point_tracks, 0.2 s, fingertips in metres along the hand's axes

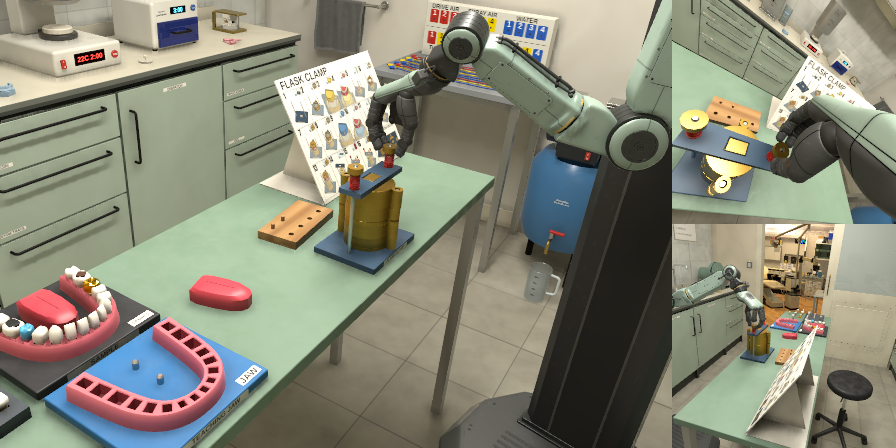R 110 -158 1211, -6 88 48, -68 -38 62, 29, tips 20 32 149, 30 81 150, 8 81 150, -13 48 79. Base. Camera 1489, 6 -88 -48
0: (396.4, 84.3, 1.153)
1: (399.3, 147.4, 1.195)
2: (381.0, 139.9, 1.226)
3 thumb: (0.020, 0.032, 0.149)
4 index: (0.030, 0.081, 0.150)
5 middle: (0.008, 0.081, 0.150)
6 ring: (-0.013, 0.048, 0.079)
base: (0.000, 0.000, 0.000)

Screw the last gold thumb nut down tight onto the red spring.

0: (396.3, 84.3, 1.153)
1: (397.7, 146.8, 1.198)
2: (382.4, 140.5, 1.224)
3 thumb: (0.020, 0.036, 0.149)
4 index: (0.030, 0.076, 0.150)
5 middle: (0.008, 0.076, 0.150)
6 ring: (-0.013, 0.048, 0.080)
